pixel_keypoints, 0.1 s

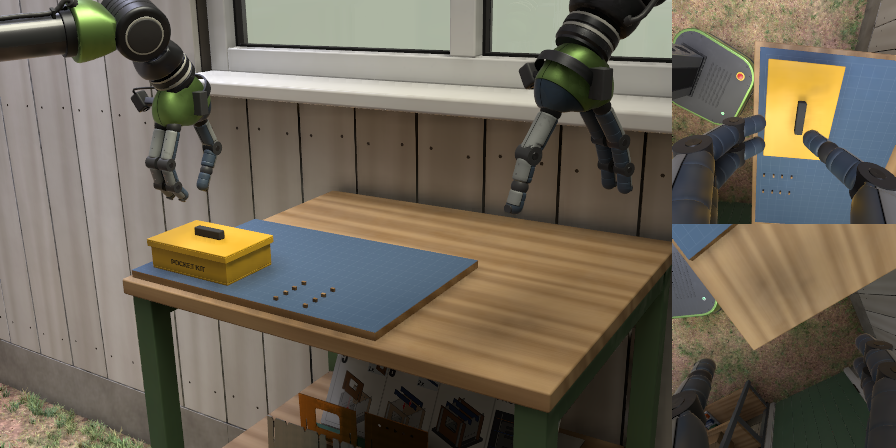R 250 -38 897, 3 95 31, 87 -18 46, 126, tips 0 -75 146, 12 74 147, -12 74 147. L -205 -55 1163, 3 95 31, 57 -27 78, 35, tips 0 27 146, 12 -25 147, -12 -25 147. Base. Camera 1237, -4 -95 -31

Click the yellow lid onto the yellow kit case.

R735279500678462500778430500 L343298494365419495334433492t500500500i500500500m500500500 B500500500
